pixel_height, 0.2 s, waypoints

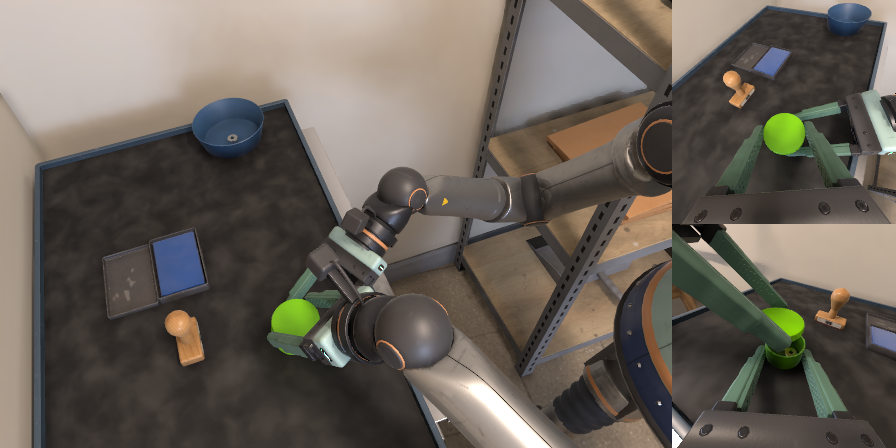R -81 652 335, -63 41 -66, -73 -1 69, 52. L -79 598 318, -55 71 45, 64 1 77, 59. Camera 665, -4 79 61, 100 5 0

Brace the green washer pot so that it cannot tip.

R299326012501500499490 L319340070500500500491
